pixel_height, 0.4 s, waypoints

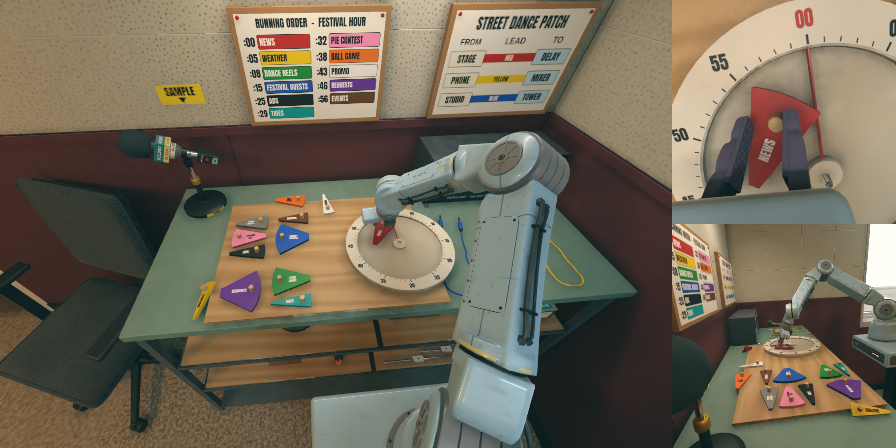R 161 639 656, 8 91 41, 99 -13 9, 28. Camera 702, 0 71 71, 100 0 0

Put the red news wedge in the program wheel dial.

R384221060500499500472
